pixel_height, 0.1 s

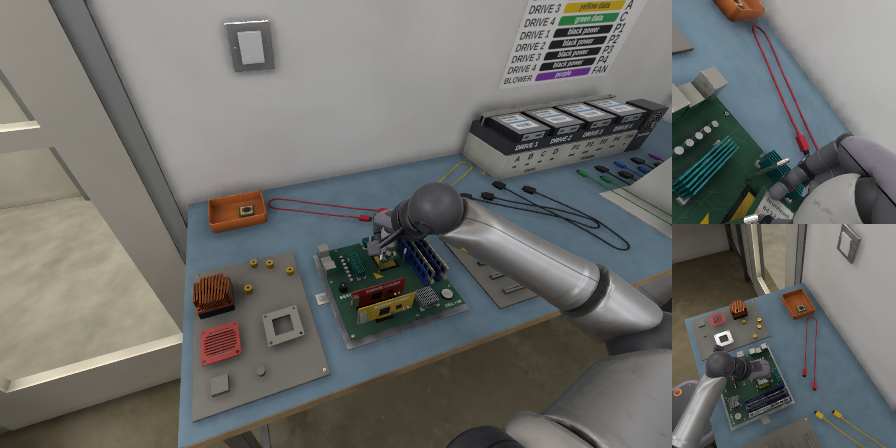R 90 428 400, 0 100 0, -30 0 95, 8, tips 13 25 104, 13 53 105, 5 37 55, -9 36 48. Base. Head -30 42. Camera 476, 0 67 74, 100 0 0

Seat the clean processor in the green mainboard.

R381251043500500500492t500504499i500496499m500500500r500500500 B500500500 E499500
